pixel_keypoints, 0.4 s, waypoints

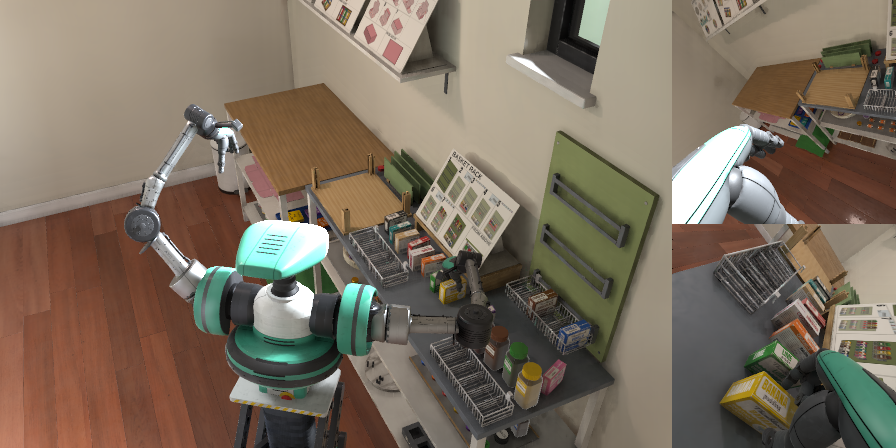R 408 204 2157, 23 73 65, -42 -53 74, 32, tips 15 14 125, 15 79 125, 6 43 75, -10 40 66, -21 39 59. L -330 -197 1902, 4 80 60, -23 59 -78, 96, tips 15 12 123, 21 -106 124, 4 -106 125, -13 -107 122, -28 -104 102. Base. Camera 1543, -4 -80 -60

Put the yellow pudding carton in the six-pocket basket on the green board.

R612550500619591502613581498t500510500i500491500m500500500r500500500l500500500 L386350500 B500500500
